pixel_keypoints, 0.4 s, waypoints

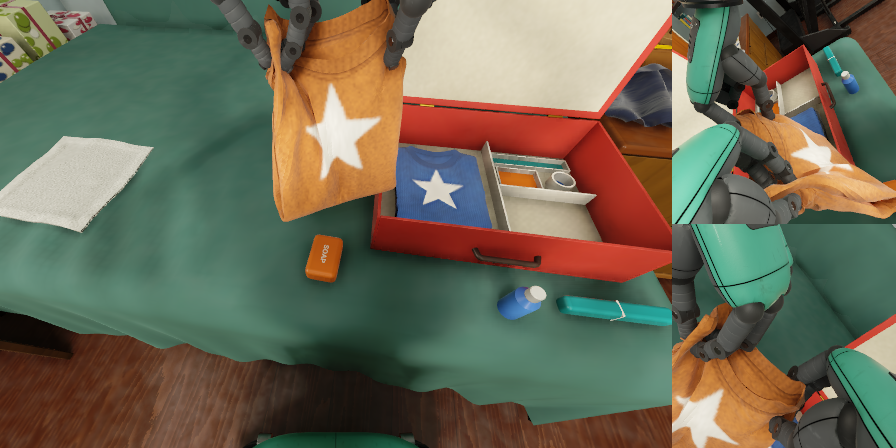R 52 -159 242, -1 56 83, -26 -80 54, 0, tips 16 44 122, 25 58 125, 7 56 124, -10 43 56, -22 42 51. L -59 -157 240, 0 56 83, -100 6 -4, 0, tips 17 -42 122, 22 -59 125, 3 -55 124, -10 -43 56, -22 -42 51. Base. Head 0 27. Camera 436, 0 -56 -83

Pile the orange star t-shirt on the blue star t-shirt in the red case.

R594062492559251495551235496t503527485i495482492m498486493r500500500l501499500 L387061493425243497442242496t501474486i499516494m502513493r500500500l501501501 B495456418
